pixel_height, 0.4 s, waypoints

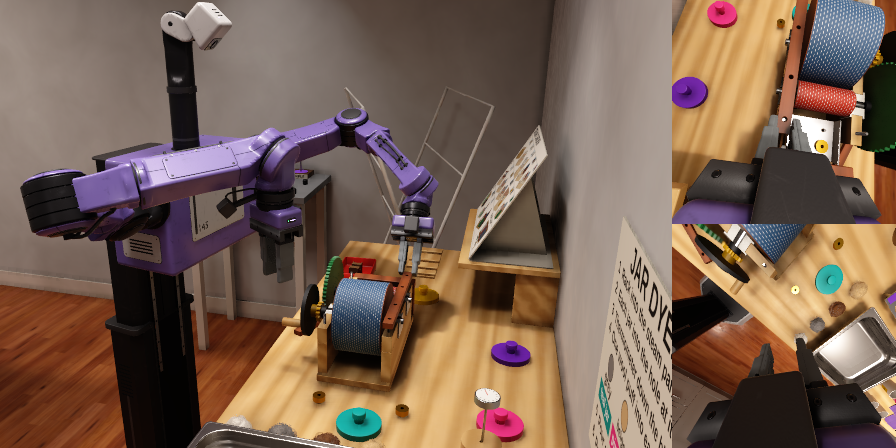R -105 423 993, 0 100 0, 64 0 -77, 34. L 164 540 1273, -16 80 -58, -96 0 26, 19. Base. Camera 695, 0 32 95, 100 0 0

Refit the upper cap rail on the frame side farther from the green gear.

R277270271 L407273143500500500481 B500500500
